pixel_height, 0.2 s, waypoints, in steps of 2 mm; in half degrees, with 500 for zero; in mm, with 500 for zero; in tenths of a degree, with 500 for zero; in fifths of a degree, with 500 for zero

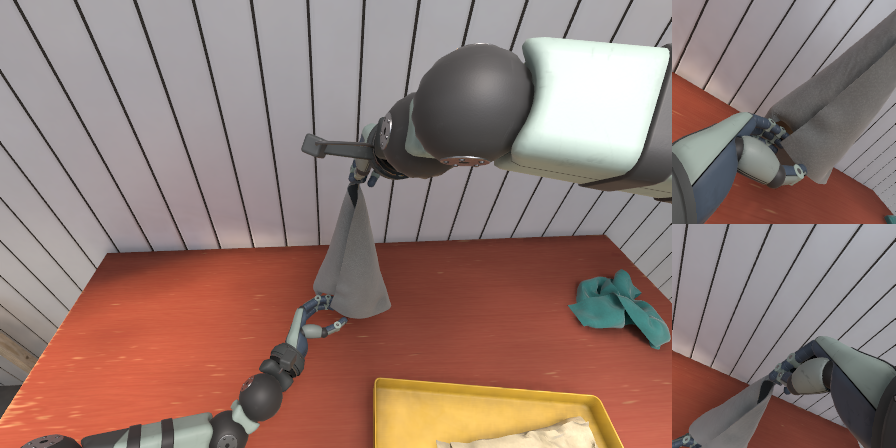R 30 261 390, -27 92 28, 17 -24 96, 0, tips 11 43 101, 18 37 104, 3 44 106, -11 38 102. L 2 561 361, 92 3 38, 38 0 -92, 36, tips 13 -16 104, 18 -64 105, 3 -64 105, -11 -64 102. Base. Head -3 42. Camera 1541, 0 67 74, 100 0 0

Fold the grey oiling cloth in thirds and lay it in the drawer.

Rt507529478i497480487m501487493r500501500 L340313490500502500499t500500500i500500500m500500500r500500500 E500500
